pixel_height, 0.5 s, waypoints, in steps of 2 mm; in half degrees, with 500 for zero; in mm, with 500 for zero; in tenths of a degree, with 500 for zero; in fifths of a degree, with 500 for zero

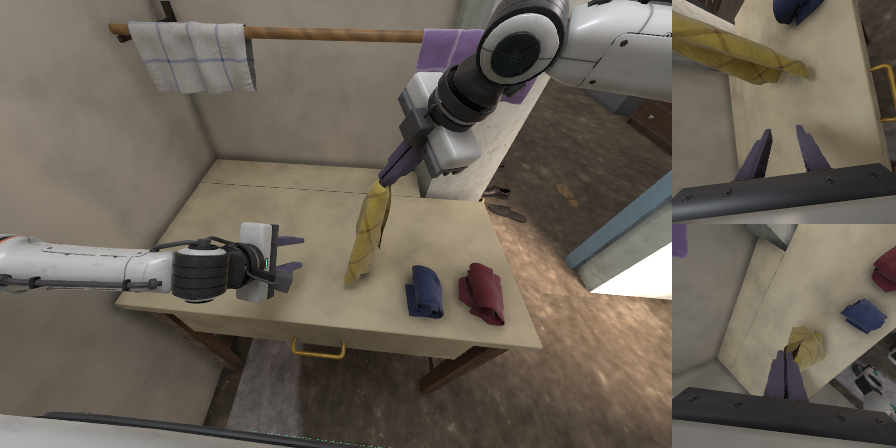R 95 289 369, -27 89 36, 29 44 -85, 2. L -89 470 327, 32 72 62, -8 67 -74, 44. Base. Head 6 49. Camera 1359, 0 75 66, 100 0 0

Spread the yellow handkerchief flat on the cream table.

R391143567517528510503 L296252444 B500500500
